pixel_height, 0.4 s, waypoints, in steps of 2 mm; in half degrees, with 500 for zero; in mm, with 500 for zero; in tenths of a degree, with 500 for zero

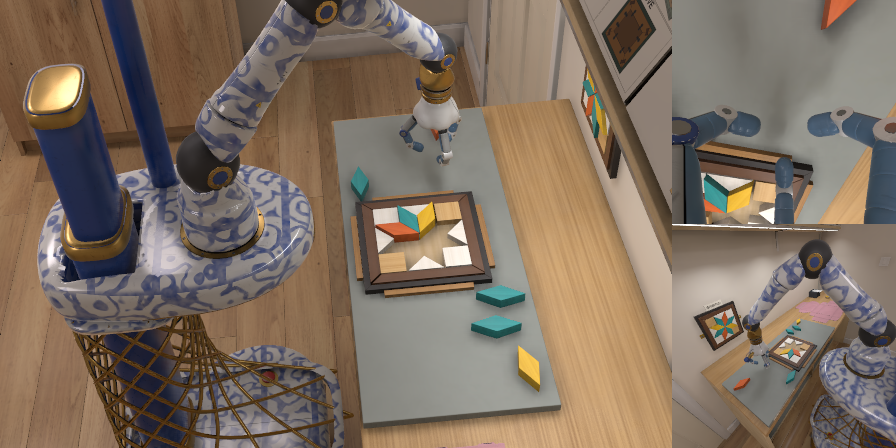R 112 1359 1538, -2 100 0, 97 2 -24, 47, tips 0 -31 132, 27 16 132, -27 16 133. Base. Camera 2230, -5 71 70, 100 7 0

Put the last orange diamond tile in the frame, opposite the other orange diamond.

R438122431500494499501t500500500i500500500m500500500
